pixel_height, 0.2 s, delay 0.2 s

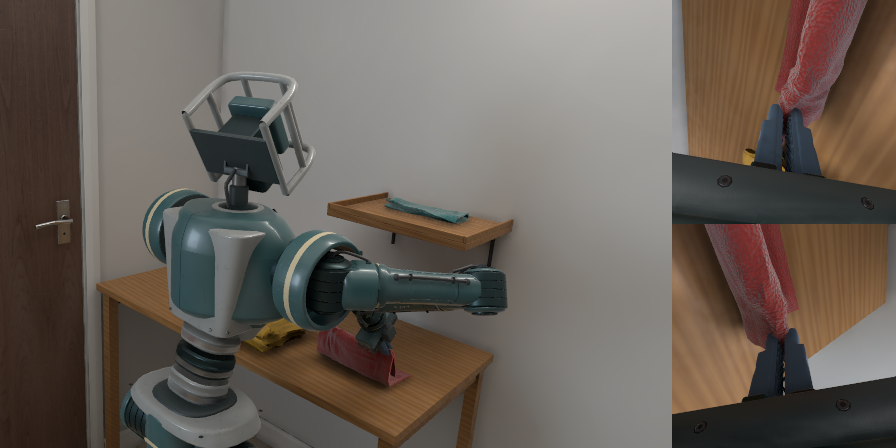R 183 639 1296, 37 79 49, 50 -61 62, 4. L 28 639 1422, 38 79 49, -49 62 -62, 5. Base. Camera 754, 2 24 97, 100 -8 0

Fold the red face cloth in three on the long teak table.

R376364083493500505496 L316337083494500506499 B500500500
